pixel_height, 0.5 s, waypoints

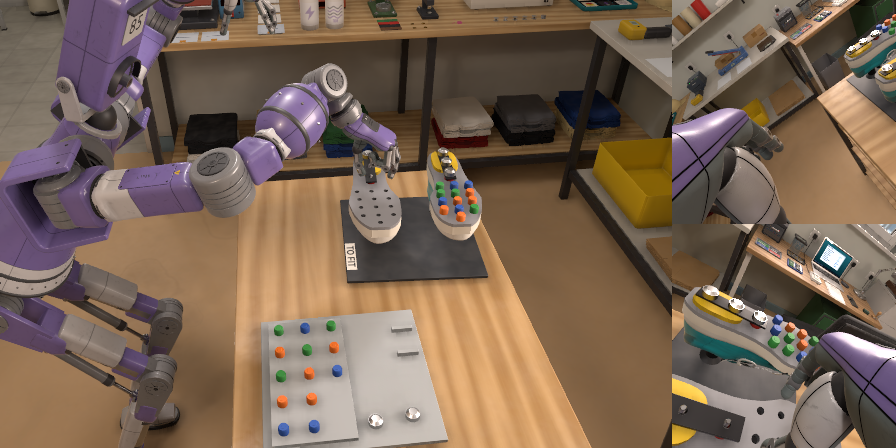R 76 717 1127, 0 100 0, 98 0 -19, 28, tips 15 17 124, 15 77 126, 7 43 74, -10 41 66. L -223 554 1521, 0 100 0, -100 0 -10, 96, tips 15 12 123, 21 -106 124, 4 -106 125, -13 -107 122. Base. Camera 911, -1 60 80, 100 1 0

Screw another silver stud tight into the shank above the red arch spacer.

R390236170500514500501t500500500i500500500m500500501r500500500 L247028358 B500500500
